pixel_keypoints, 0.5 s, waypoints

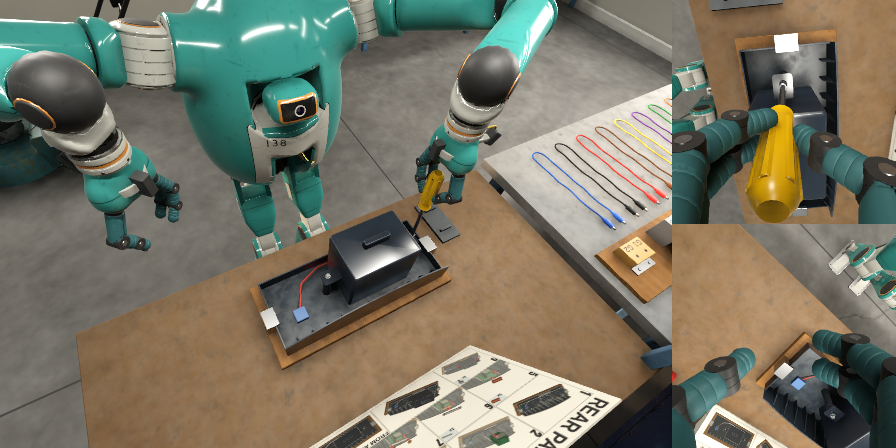R -279 5 514, -6 55 83, 30 -78 54, 40, tips 0 -29 145, 12 28 147, -12 28 146. L 182 -59 625, -6 56 83, 34 79 -51, 12, tips 0 13 143, 12 -12 144, -12 -18 146. Base. Camera 742, 6 -55 -83

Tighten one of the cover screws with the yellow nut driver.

R282423500309525503330482498t500500500i500500500m500500500 L618380498592457504598450492t500471483i500520491m500530486 B500500500
